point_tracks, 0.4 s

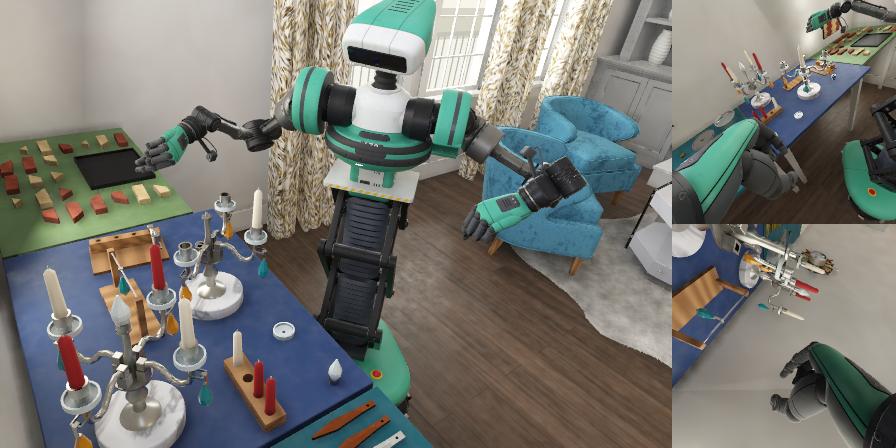R -498 -151 1194, -91 38 -15, 35 51 -78, 15, tips 15 26 124, 15 68 126, 6 44 74, -10 40 66, -21 39 59. L 312 24 1049, -20 64 74, 96 -3 28, 17, tips 15 -24 124, 15 -69 126, 6 -43 74, -10 -40 66, -21 -39 60. Base. Camera 891, 9 -85 -52
0: (185.1, 147.1, 1.213)
1: (139.8, 161.2, 1.208)
2: (140.1, 166.9, 1.181)
3: (0.015, 0.026, 0.124)
4: (0.015, 0.068, 0.126)
5: (0.006, 0.044, 0.074)
6: (-0.010, 0.040, 0.066)
7: (-0.021, 0.039, 0.059)
10: (498.7, 197.1, 0.960)
11: (481.4, 233.3, 1.054)
12: (467.1, 233.9, 1.044)
13: (0.015, -0.024, 0.124)
14: (0.015, -0.069, 0.126)
15: (0.006, -0.043, 0.074)
16: (-0.010, -0.040, 0.066)
17: (-0.021, -0.039, 0.060)
base: (0.000, 0.000, 0.000)

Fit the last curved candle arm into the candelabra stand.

0: (185.0, 147.0, 1.213)
1: (139.8, 161.1, 1.208)
2: (140.1, 166.8, 1.181)
5: (0.006, 0.044, 0.073)
6: (-0.010, 0.040, 0.065)
10: (476.1, 186.4, 0.985)
11: (460.4, 229.5, 1.064)
12: (446.2, 228.7, 1.052)
14: (0.015, -0.068, 0.126)
17: (-0.021, -0.039, 0.059)
